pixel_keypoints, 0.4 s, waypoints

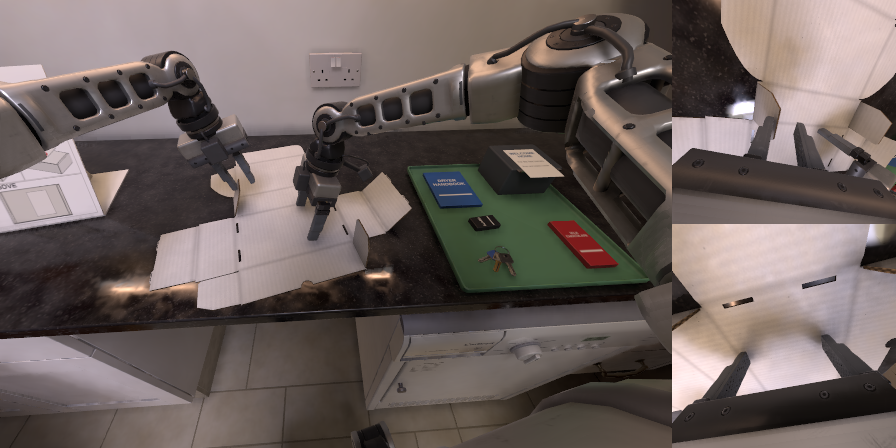R -63 -15 543, -30 73 61, 31 68 -66, 100. L -203 -94 536, 23 62 75, 92 -38 3, 30. Base. Head -15 46. Camera 394, 0 -70 -72

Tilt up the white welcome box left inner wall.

R485429527465472523478526527 L324351376385430404342448388 B500500500 E501500
